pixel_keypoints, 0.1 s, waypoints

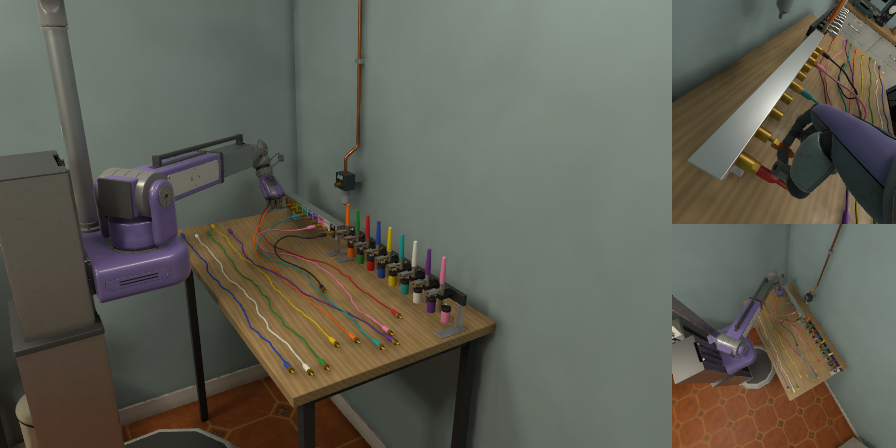R -213 -57 1991, 3 80 60, 52 50 -69, 0, tips 19 38 104, 19 57 103, 7 33 70, -8 29 64, -17 31 57. Base. Camera 742, 0 -93 -36

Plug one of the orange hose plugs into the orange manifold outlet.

R440434501442473501445477501t503524479i505479483m500500500r500500499l501500501 B500500500
